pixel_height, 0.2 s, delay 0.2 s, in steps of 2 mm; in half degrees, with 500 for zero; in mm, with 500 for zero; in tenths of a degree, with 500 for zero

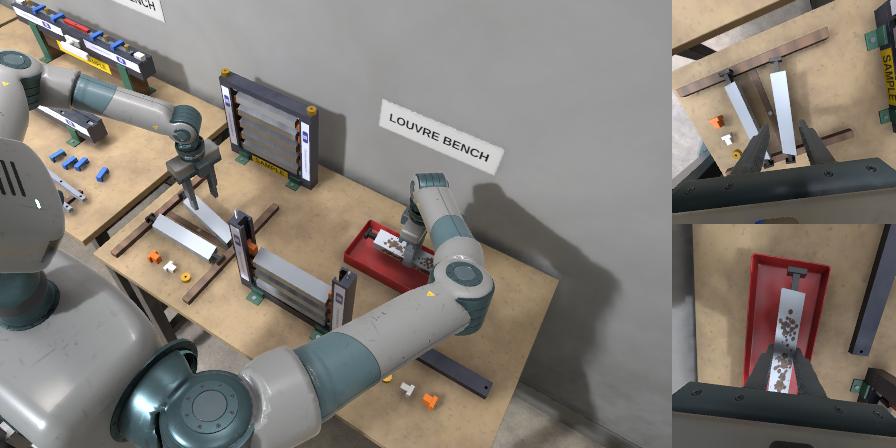R 233 1054 728, 0 100 0, -54 0 -84, 35. L -324 1022 883, 0 100 0, 70 0 71, 54. Base. Camera 1902, 3 79 62, 100 -3 0

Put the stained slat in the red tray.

R408267396500500500465 L208215401 B500500500
